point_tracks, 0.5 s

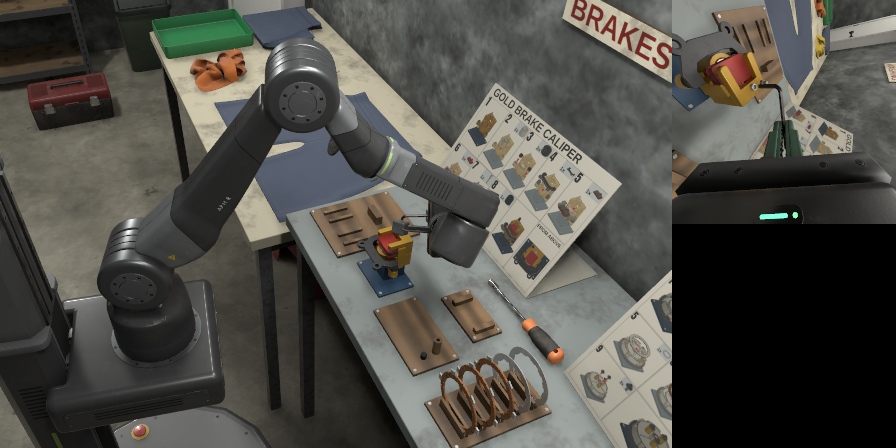R 193 -15 1247, -5 -20 98, 0 -98 -20, 4. Base. Camera 970, 2 -75 -66
0: (443.9, 227.6, 1.130)
1: (430.8, 221.2, 1.250)
2: (431.1, 209.5, 1.245)
base: (0.000, 0.000, 0.000)

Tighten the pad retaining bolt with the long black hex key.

0: (444.0, 232.0, 1.138)
1: (430.8, 224.8, 1.257)
2: (431.1, 215.0, 1.254)
